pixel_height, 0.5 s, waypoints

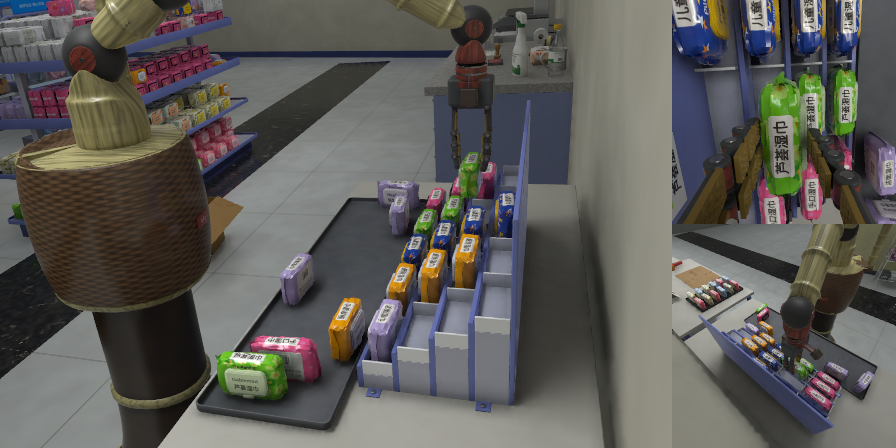R 254 431 1269, -1 100 0, -95 -1 31, 44. Base. Camera 678, -4 40 92, 100 10 0

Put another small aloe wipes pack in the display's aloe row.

R479164234500499499497
